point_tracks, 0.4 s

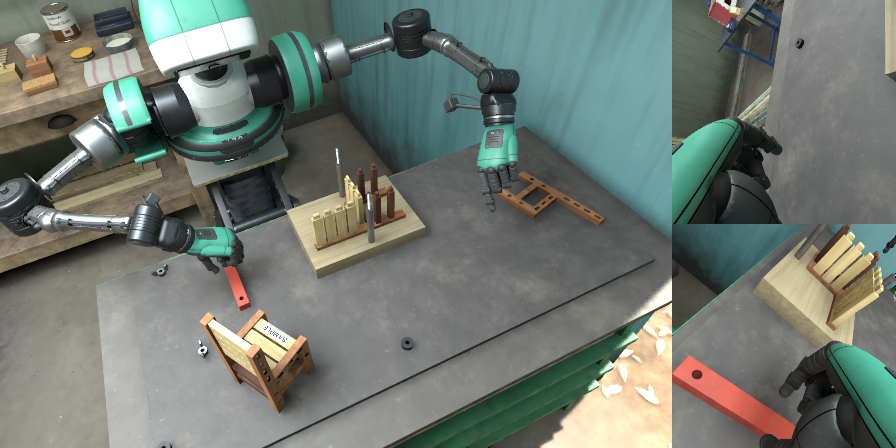R -239 86 1010, 10 68 73, 90 -38 22, 24, tips 15 20 124, 15 74 126, 7 43 74, -10 40 66, -22 39 60. L 344 -72 976, 40 73 55, 44 -68 59, 61, tips 15 5 124, 15 -98 126, 6 -44 74, -10 -40 66, -21 -39 60. Base. Camera 843, -9 -67 -74
0: (209.8, 225.6, 0.923)
1: (216.8, 266.3, 1.005)
2: (235.7, 258.4, 1.015)
3: (0.015, 0.020, 0.124)
4: (0.015, 0.074, 0.126)
5: (0.007, 0.043, 0.074)
6: (-0.010, 0.040, 0.066)
7: (-0.022, 0.039, 0.060)
10: (484.7, 142.1, 0.910)
11: (501.3, 177.2, 1.000)
12: (492.3, 201.5, 0.952)
13: (0.015, 0.005, 0.124)
14: (0.015, -0.098, 0.126)
15: (0.006, -0.044, 0.074)
16: (-0.010, -0.040, 0.066)
17: (-0.021, -0.039, 0.060)
base: (0.000, 0.000, 0.000)

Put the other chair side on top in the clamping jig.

0: (209.8, 225.7, 0.923)
1: (216.8, 266.3, 1.005)
2: (235.6, 258.5, 1.015)
3: (0.015, 0.019, 0.124)
7: (-0.021, 0.039, 0.060)
10: (508.7, 148.7, 0.949)
11: (512.3, 174.6, 1.058)
12: (524.5, 198.9, 1.003)
